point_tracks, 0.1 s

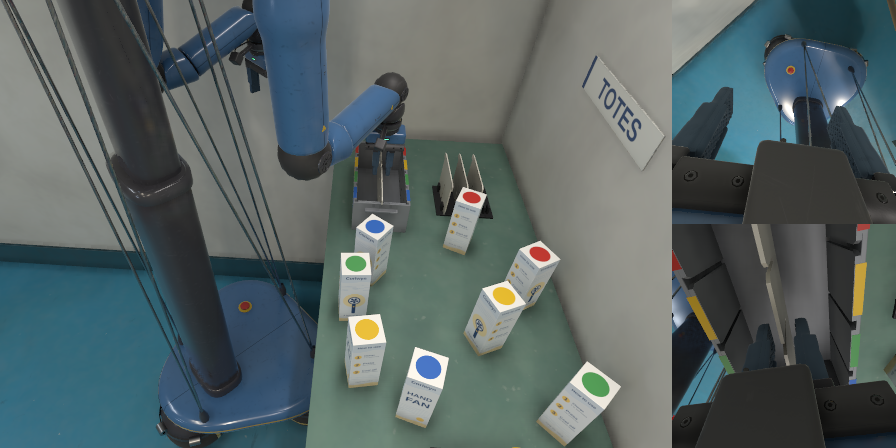R 119 -144 1159, -2 71 70, 100 6 -3, 22. L -193 -355 1218, -3 71 70, 66 54 -52, 94. Base. Camera 806, 3 -71 -70
0: (385.2, 128.1, 1.075)
1: (372.3, 167.4, 1.159)
2: (388.5, 168.3, 1.158)
10: (260.7, 50.7, 1.134)
11: (277.0, 102.0, 1.188)
12: (253.0, 85.9, 1.248)
base: (0.000, 0.000, 0.000)

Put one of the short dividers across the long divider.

0: (386.1, 123.7, 1.066)
1: (373.0, 163.6, 1.151)
2: (389.4, 164.5, 1.150)
10: (260.7, 50.7, 1.134)
11: (276.9, 102.0, 1.188)
12: (252.9, 85.9, 1.248)
